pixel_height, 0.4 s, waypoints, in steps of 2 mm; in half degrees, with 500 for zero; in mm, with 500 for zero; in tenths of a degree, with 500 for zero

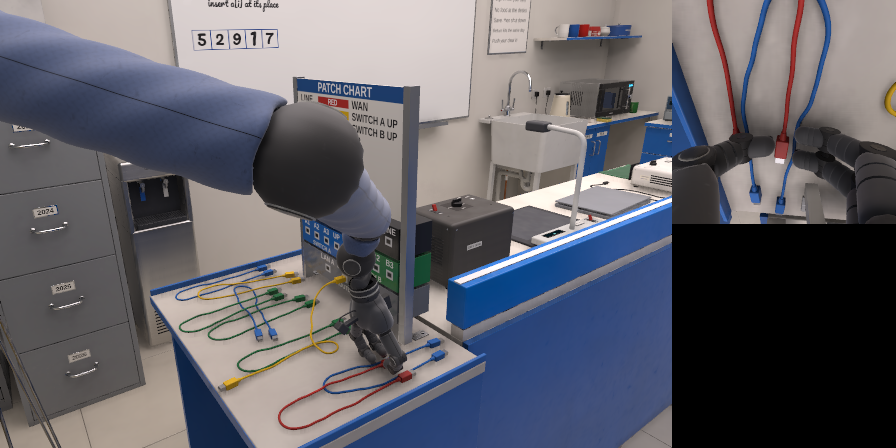R 87 654 915, 22 97 7, -51 5 86, 21, tips 0 -22 158, 15 21 159, -15 21 160. Base. Camera 1464, -1 34 94, 100 2 0

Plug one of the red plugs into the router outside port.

R384362404500500500487t500506500i500494501m500492500 B500500500
